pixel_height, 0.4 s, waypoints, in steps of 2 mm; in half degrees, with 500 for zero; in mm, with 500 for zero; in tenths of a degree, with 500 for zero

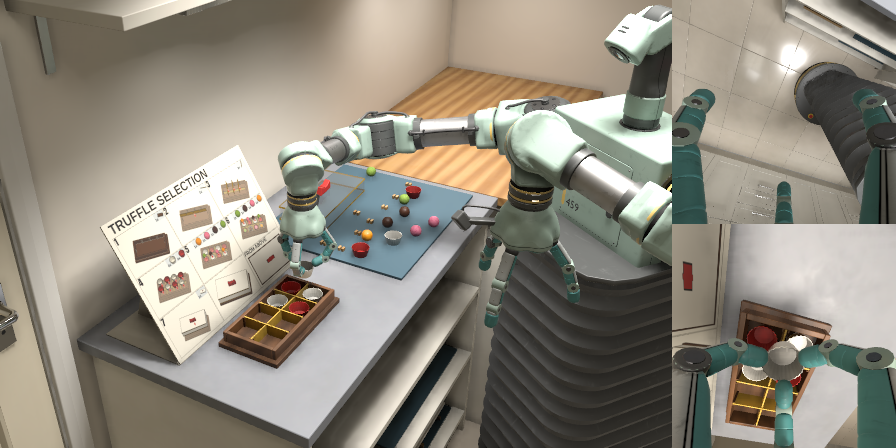R -68 849 1289, 0 100 0, 73 0 -68, 33, tips 0 -26 132, 21 12 133, -21 12 132. L 265 628 890, 0 100 0, -40 0 92, 142, tips 0 82 147, 71 -41 147, -71 -41 147. Base. Camera 1786, 0 50 87, 100 0 0

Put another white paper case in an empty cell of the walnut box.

R286301462500501500485t500502499i497497498m503497498 L515290579500500500500 B500500500
